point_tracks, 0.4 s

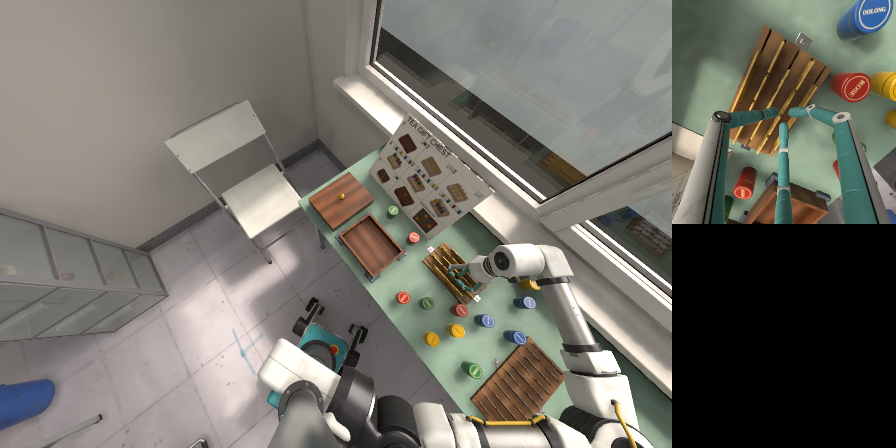R 449 195 827, 1 36 93, -80 56 -21, 18, tips 0 -16 199, 13 7 199, -13 7 199. Base. Camera 908, -1 -36 -93
0: (475.2, 270.4, 0.715)
1: (460.0, 272.7, 0.831)
2: (453.0, 279.0, 0.823)
3: (0.000, -0.016, 0.199)
4: (0.013, 0.007, 0.199)
5: (-0.013, 0.007, 0.199)
base: (0.000, 0.000, 0.000)

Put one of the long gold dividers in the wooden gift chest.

0: (473.3, 271.4, 0.725)
1: (459.0, 273.1, 0.842)
2: (451.2, 280.1, 0.833)
3: (0.000, -0.018, 0.200)
4: (0.015, 0.009, 0.200)
5: (-0.015, 0.009, 0.200)
